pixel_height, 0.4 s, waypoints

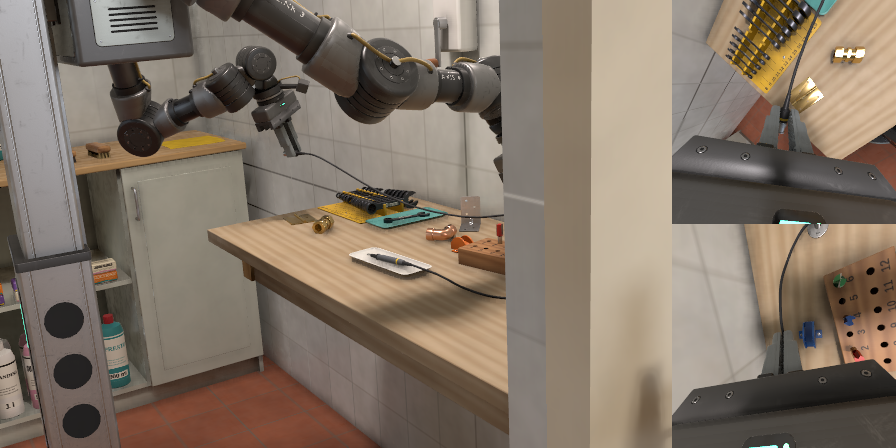R 352 353 1372, 39 92 -8, -79 29 -54, 3. L -119 283 1768, 28 95 16, -52 29 -80, 13. Base. Camera 443, -2 25 97, 100 8 0

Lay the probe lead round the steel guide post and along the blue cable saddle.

R517207077500501500497 L263173107480468510487 B500500500
